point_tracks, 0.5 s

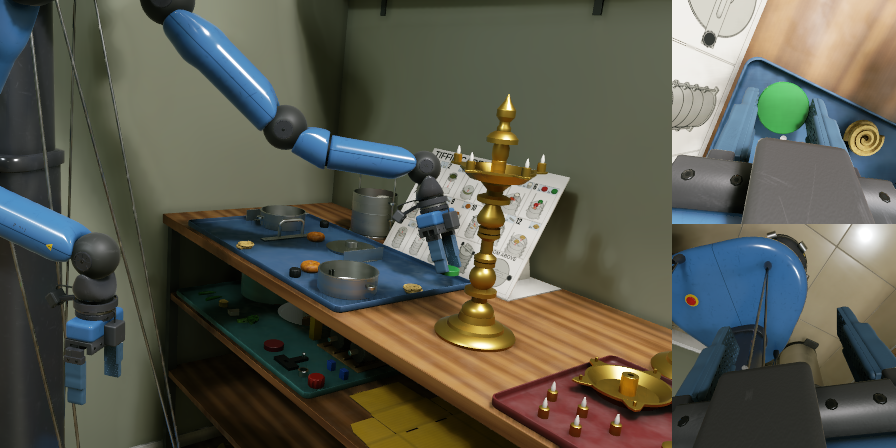R -407 267 1120, -9 97 23, -24 21 -95, 94. L 249 91 1470, 24 97 -2, -62 14 -77, 47. Base. Camera 1308, 8 -97 -24
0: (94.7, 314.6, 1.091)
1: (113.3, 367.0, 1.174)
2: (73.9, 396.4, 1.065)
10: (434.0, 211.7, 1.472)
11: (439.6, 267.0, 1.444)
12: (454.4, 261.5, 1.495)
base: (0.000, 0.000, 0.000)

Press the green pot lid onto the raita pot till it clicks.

0: (94.7, 314.5, 1.091)
1: (113.2, 366.9, 1.174)
2: (73.9, 396.3, 1.066)
10: (420.1, 186.8, 1.511)
11: (428.3, 239.9, 1.491)
12: (437.1, 235.5, 1.540)
